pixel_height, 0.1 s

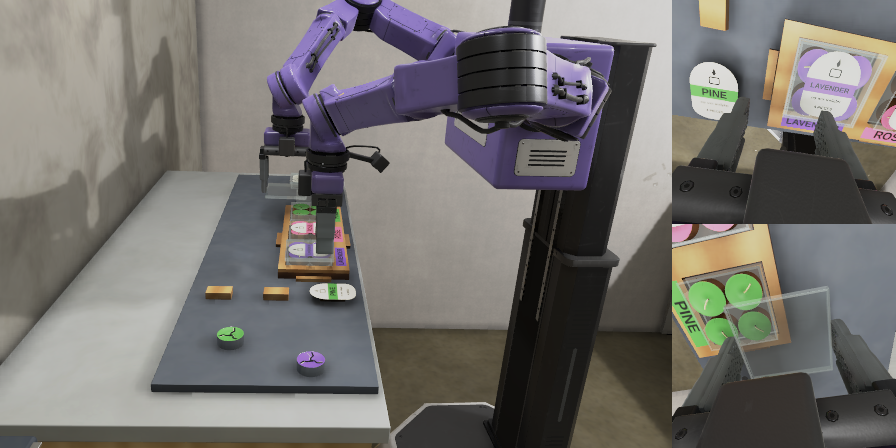R -89 370 1184, 0 100 1, -100 0 -4, 84. L -4 370 903, 0 100 1, -4 -1 100, 63. Base. Camera 454, 2 36 93, 100 -4 0

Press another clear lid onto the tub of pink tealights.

R298196084499500500492 L332258075499500499500 B500500500
